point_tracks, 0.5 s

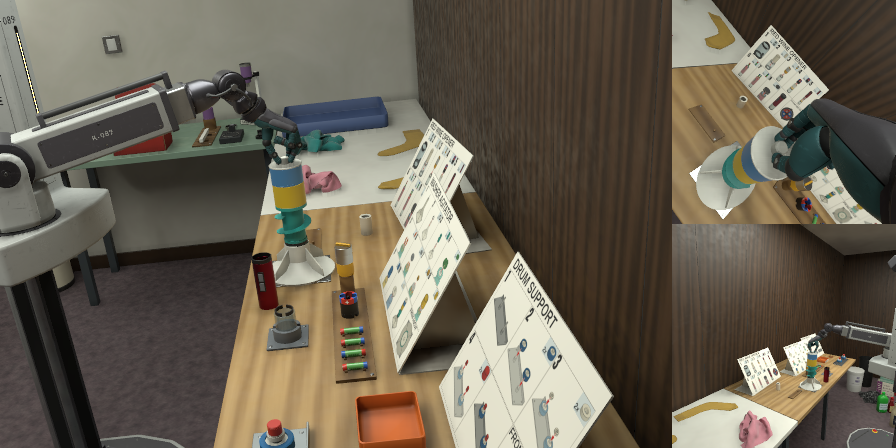R -128 -164 1748, 10 92 39, 93 -22 29, 14, tips 14 33 122, 23 62 123, 6 61 123, -8 29 64, -17 31 57. Base. Camera 1555, -10 -92 -37
0: (276.8, 109.0, 1.702)
1: (276.6, 157.9, 1.744)
2: (289.6, 155.3, 1.753)
3: (0.014, 0.033, 0.122)
4: (0.023, 0.062, 0.123)
5: (0.006, 0.061, 0.123)
6: (-0.008, 0.029, 0.064)
7: (-0.017, 0.031, 0.057)
base: (0.000, 0.000, 0.000)

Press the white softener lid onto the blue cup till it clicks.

0: (276.7, 108.9, 1.702)
1: (274.4, 158.3, 1.742)
2: (291.7, 154.8, 1.755)
3: (0.014, 0.026, 0.122)
4: (0.024, 0.068, 0.123)
5: (0.006, 0.068, 0.123)
6: (-0.008, 0.029, 0.065)
